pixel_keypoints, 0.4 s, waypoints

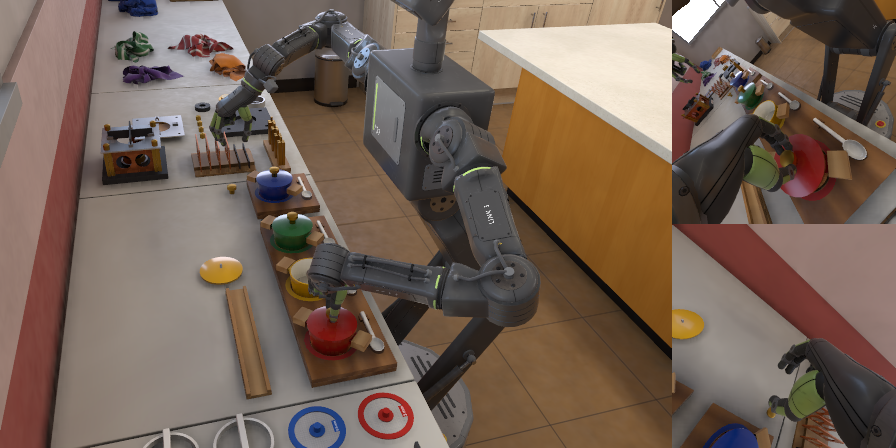R -269 -225 1571, -3 83 56, -95 15 -27, 42, tips 15 18 124, 23 75 125, 6 76 125, -10 40 66, -22 39 60. L -5 176 1213, -5 83 55, 1 56 -83, 20, tips 15 -29 124, 24 -63 125, 6 -65 125, -10 -43 56, -22 -41 51. Base. Camera 936, 4 -83 -56

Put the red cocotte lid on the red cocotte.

R394310505410371507384377503t500498500i500502500m500502500r500500500l500500500 L499557501497634505496621496t500498500i500501500m500501500r500500500l500500501 B500500500
